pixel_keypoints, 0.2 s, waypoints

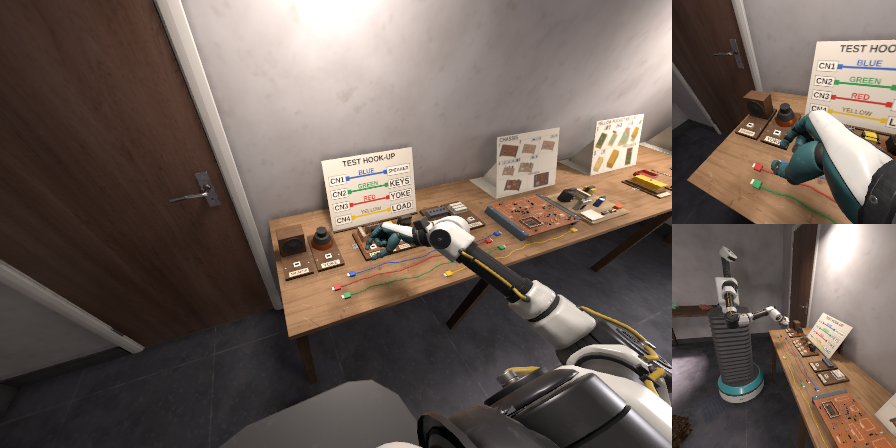R 108 82 669, -62 70 34, -40 -66 63, 12, tips 15 28 125, 15 66 126, 6 43 74, -10 40 66, -21 39 60. Base. Head -20 42. Camera 694, 0 -73 -68

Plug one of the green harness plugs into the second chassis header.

R568513522541560511535544521t500500500i500501500m500500500l500500500 B500500500
